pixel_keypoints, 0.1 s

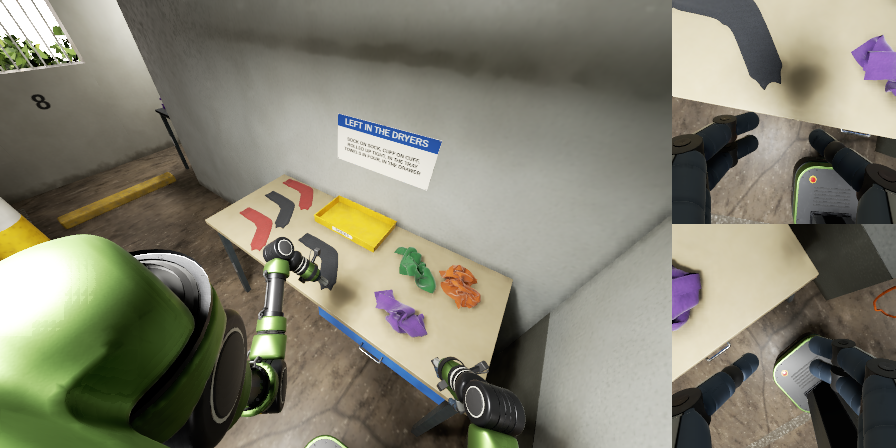R 305 443 664, 18 66 73, 38 63 -67, 45, tips 0 -32 145, 12 30 146, -12 30 146. L -71 208 916, 20 44 87, 85 36 -38, 44, tips 0 31 145, 12 -30 147, -12 -30 147. Base. Head 31 43. Camera 1830, 0 -73 -68

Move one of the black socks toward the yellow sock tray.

R618727500601720504619762496t500500500i500500500m500500500 L471568500488588498472574503t500500500i500500500m500500500 B514544498
